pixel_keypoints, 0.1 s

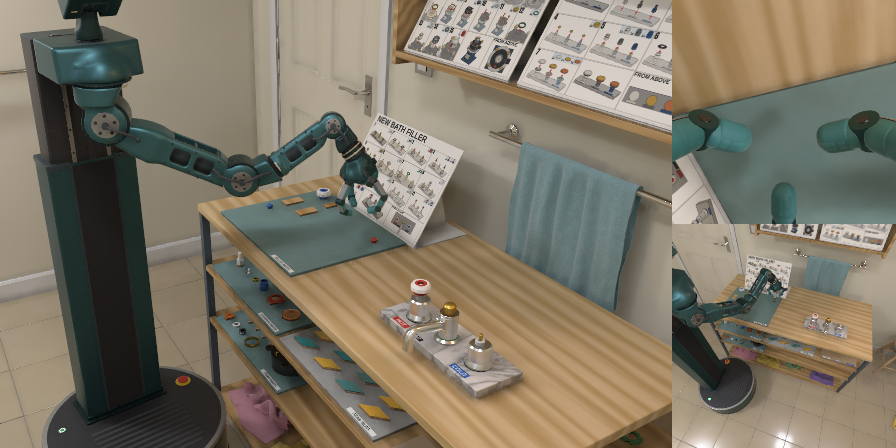R 57 -32 1856, -1 90 43, -97 -11 20, 49, tips 0 -33 137, 29 17 137, -28 16 137. Base. Camera 899, 1 -91 -42

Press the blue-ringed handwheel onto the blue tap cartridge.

R522417500535483500507478500t500500500i500500500m501500500 B500500555
